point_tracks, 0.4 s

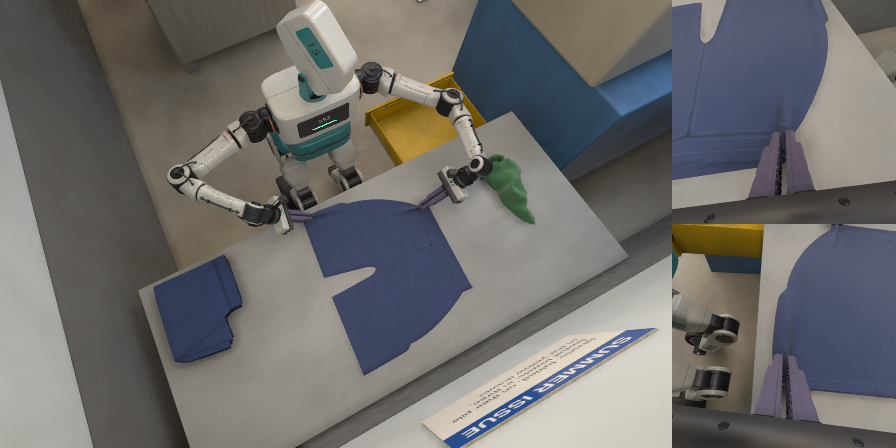R -108 -25 1417, 62 4 78, 33 89 -30, 6. L 337 -73 1428, -58 47 66, -37 -88 30, 7. Base. Camera 2154, -2 -33 -94
0: (283.4, 214.6, 1.323)
1: (305.4, 213.4, 1.421)
2: (307.5, 219.4, 1.413)
10: (447.6, 187.2, 1.348)
11: (421.5, 201.0, 1.432)
12: (424.6, 207.0, 1.424)
base: (0.000, 0.000, 0.000)

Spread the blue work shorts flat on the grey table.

0: (282.0, 210.8, 1.287)
1: (304.8, 209.0, 1.385)
2: (306.6, 215.9, 1.378)
10: (448.3, 183.3, 1.333)
11: (421.5, 197.3, 1.415)
12: (425.2, 203.5, 1.409)
